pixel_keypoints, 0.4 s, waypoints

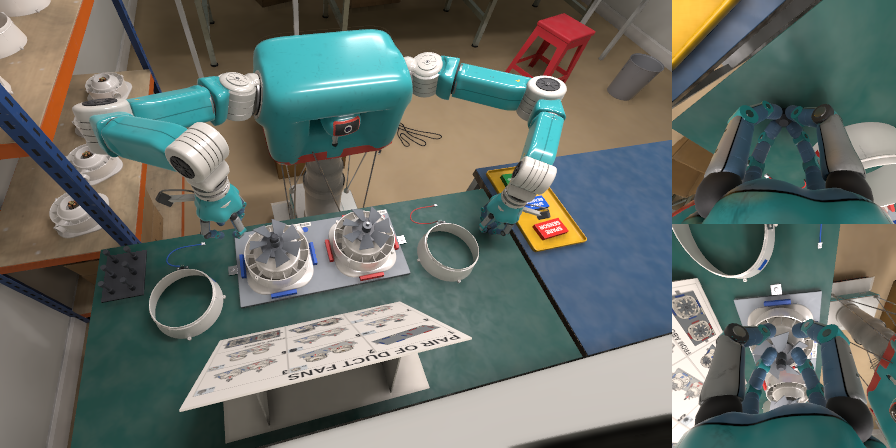R -222 7 679, -6 54 84, 60 -65 46, 29, tips 0 -21 123, 21 0 123, 0 21 123, -21 0 123. L 422 9 909, -7 54 84, 43 77 -47, 11, tips 0 12 122, 12 0 122, 0 -13 122, -13 0 123. Base. Camera 764, 6 -54 -84

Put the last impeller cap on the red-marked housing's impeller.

R378449500382516498402491502t500501500i500500500m500500500r500500500 L663449436643496446638488441t500481488i473500480m500528480r528500479 B500500500
